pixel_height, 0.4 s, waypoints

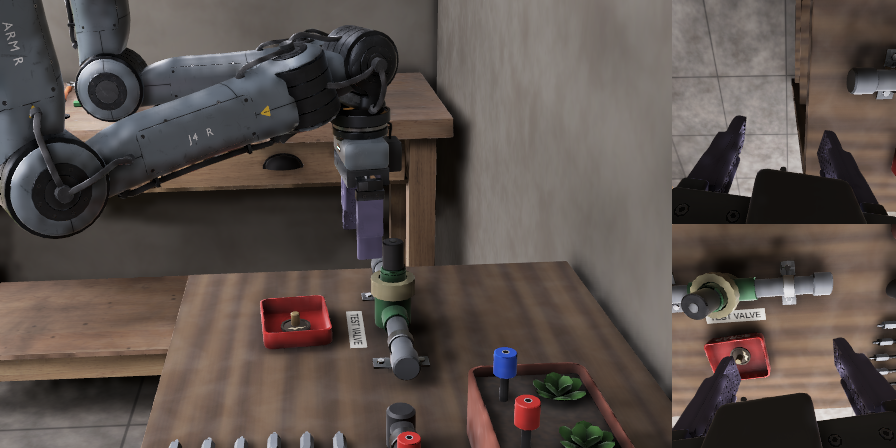R 22 382 1015, 0 100 1, 16 1 -99, 90. L 24 437 1355, 0 100 0, -16 0 -99, 70. Base. Camera 555, -1 34 94, 100 2 0

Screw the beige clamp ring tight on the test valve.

R351237177499509500500 L357189118500500500500 B500500500
